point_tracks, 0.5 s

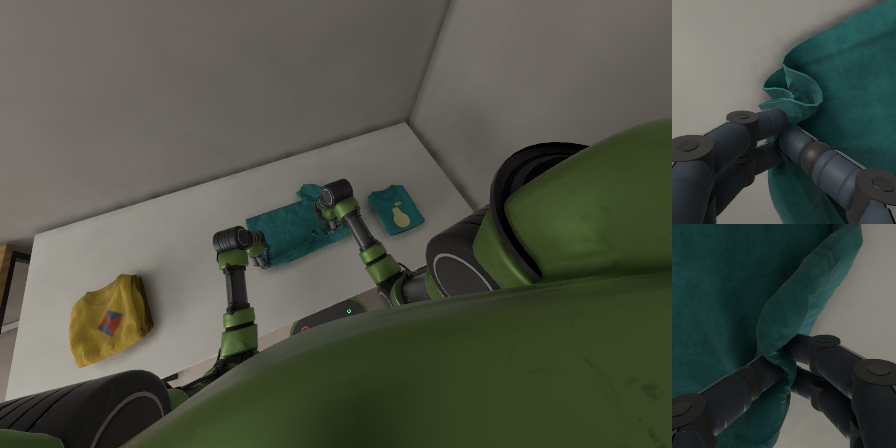R -23 18 893, 11 66 75, 72 46 -51, 0, tips 0 -7 146, 12 6 147, -12 5 147. L -266 142 858, 11 66 74, 12 -75 65, 0, tips 0 6 146, 12 -6 147, -12 -7 148. Base. Camera 881, 0 -43 -90
0: (325.1, 206.1, 0.804)
1: (327.6, 226.3, 0.898)
2: (331.1, 228.7, 0.888)
3: (0.000, -0.007, 0.146)
4: (0.012, 0.006, 0.147)
5: (-0.012, 0.005, 0.147)
10: (253.5, 241.3, 0.769)
11: (266.4, 257.9, 0.864)
12: (264.7, 262.4, 0.851)
13: (0.000, 0.006, 0.146)
14: (0.012, -0.006, 0.147)
15: (-0.012, -0.007, 0.148)
base: (0.000, 0.000, 0.000)

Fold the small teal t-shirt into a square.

0: (324.0, 206.3, 0.836)
1: (327.0, 226.8, 0.927)
2: (330.4, 229.0, 0.916)
3: (0.000, 0.020, 0.129)
4: (0.012, -0.017, 0.135)
5: (-0.012, -0.015, 0.136)
10: (253.7, 240.4, 0.781)
11: (266.7, 257.7, 0.874)
12: (264.9, 262.1, 0.861)
13: (0.000, -0.022, 0.128)
14: (0.012, 0.017, 0.135)
15: (-0.012, 0.016, 0.135)
